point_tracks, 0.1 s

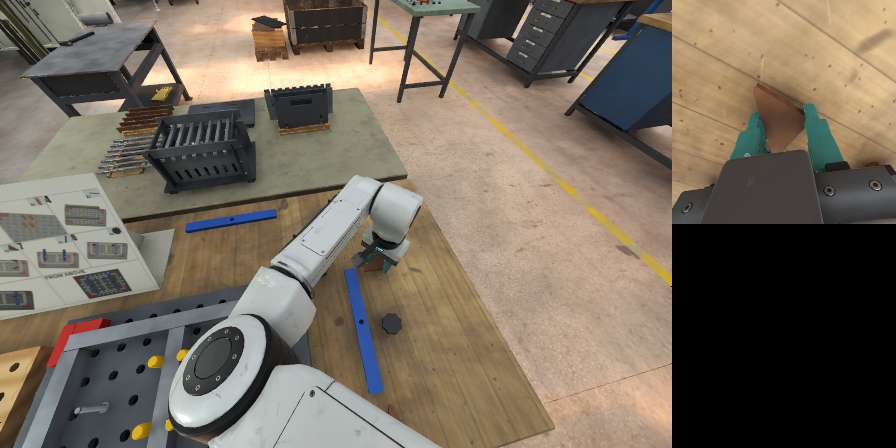R 112 100 593, 0 57 82, 80 50 -35, 40. Base. Head -12 55. Camera 543, 0 -57 -82
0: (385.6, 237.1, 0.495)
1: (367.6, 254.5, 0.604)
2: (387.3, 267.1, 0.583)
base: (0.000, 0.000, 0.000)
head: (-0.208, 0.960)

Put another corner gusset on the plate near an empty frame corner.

0: (380.0, 239.5, 0.460)
1: (363.8, 258.7, 0.567)
2: (380.7, 269.7, 0.550)
head: (-0.206, 0.961)
